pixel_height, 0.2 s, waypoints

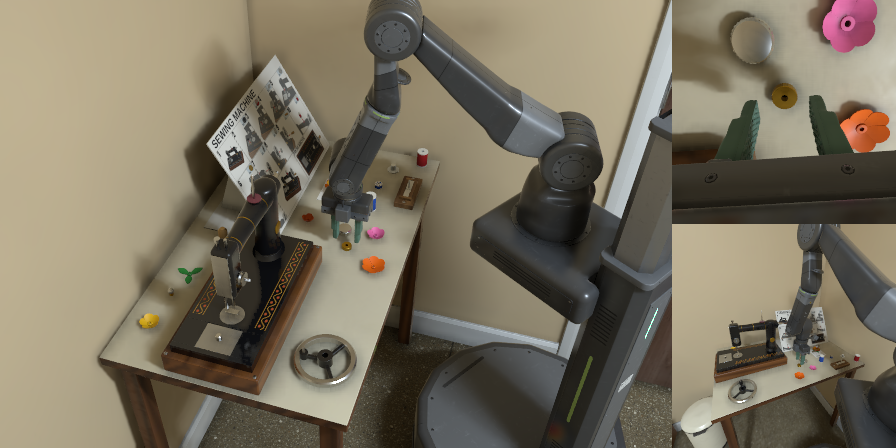R 25 1188 1287, 0 100 0, 95 0 -30, 42. Base. Camera 1231, 0 67 74, 100 0 0

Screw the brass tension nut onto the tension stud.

R346240023500500500500
